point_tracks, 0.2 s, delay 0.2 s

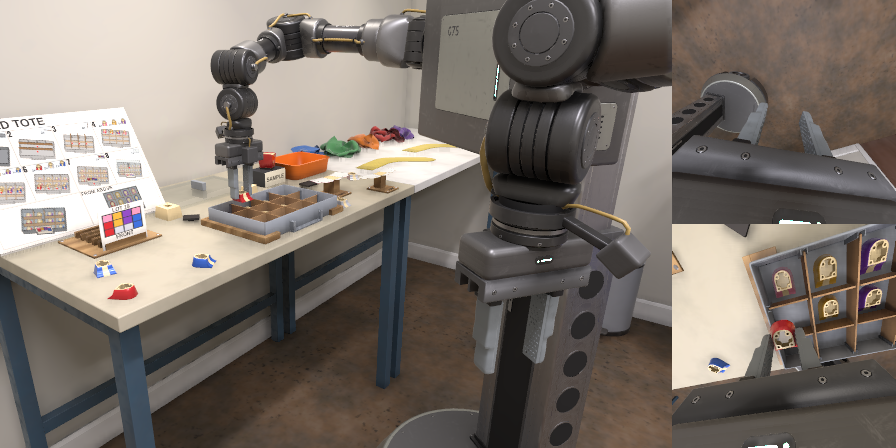R -227 -77 1194, -2 94 33, 60 -25 76, 31. L 167 123 479, -1 94 33, -95 10 -31, 46. Base. Camera 425, 1 -94 -33
0: (238.1, 141.1, 1.154)
1: (232.2, 193.2, 1.175)
2: (248.1, 188.8, 1.214)
10: (526.6, 234.6, 0.439)
11: (479.7, 357.4, 0.469)
12: (537.3, 345.4, 0.489)
base: (0.000, 0.000, 0.000)

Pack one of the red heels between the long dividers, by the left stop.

0: (242.9, 145.0, 1.168)
1: (238.4, 196.2, 1.191)
2: (252.0, 192.1, 1.226)
10: (526.1, 235.1, 0.438)
11: (479.3, 357.9, 0.468)
12: (537.0, 345.9, 0.488)
